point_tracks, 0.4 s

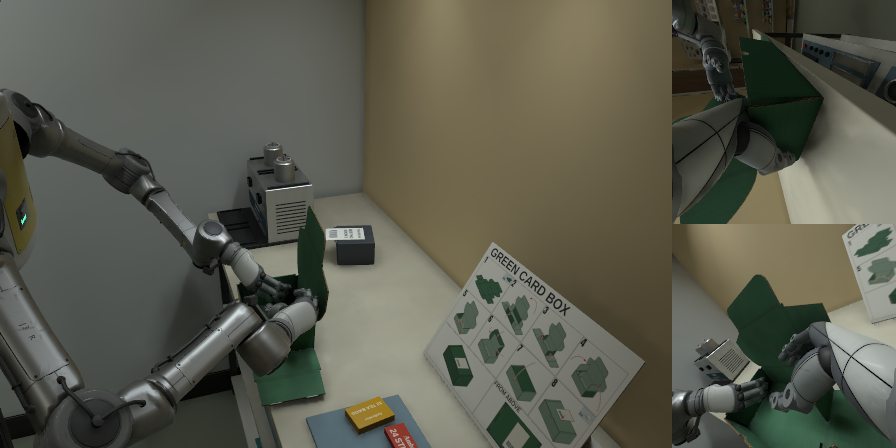R -114 172 1245, -38 -7 92, 90 -25 35, 52, tips 13 17 134, 25 85 135, 7 85 135, -11 86 131. L -145 178 1470, 77 41 49, -32 -42 85, 11, tips 17 -40 134, 25 -67 134, 7 -66 135, -11 -65 131. Base. Camera 1651, -1 -90 -43
0: (301.2, 312.5, 1.134)
1: (268.1, 305.6, 1.232)
2: (298.5, 295.8, 1.258)
3: (0.013, 0.017, 0.134)
4: (0.025, 0.085, 0.135)
5: (0.007, 0.085, 0.135)
6: (-0.011, 0.086, 0.131)
10: (240.5, 274.1, 1.412)
11: (278.3, 287.9, 1.483)
12: (281.0, 294.0, 1.457)
13: (0.017, -0.040, 0.134)
14: (0.025, -0.067, 0.134)
15: (0.007, -0.066, 0.135)
16: (-0.011, -0.065, 0.131)
base: (0.000, 0.000, 0.000)

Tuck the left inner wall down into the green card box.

0: (297.9, 327.0, 1.140)
1: (268.4, 308.9, 1.240)
2: (299.8, 302.7, 1.261)
4: (0.025, 0.084, 0.136)
10: (240.2, 274.2, 1.413)
11: (278.9, 288.8, 1.478)
12: (280.7, 292.8, 1.461)
13: (0.017, -0.049, 0.132)
14: (0.024, -0.067, 0.134)
15: (0.006, -0.064, 0.135)
16: (-0.011, -0.064, 0.131)
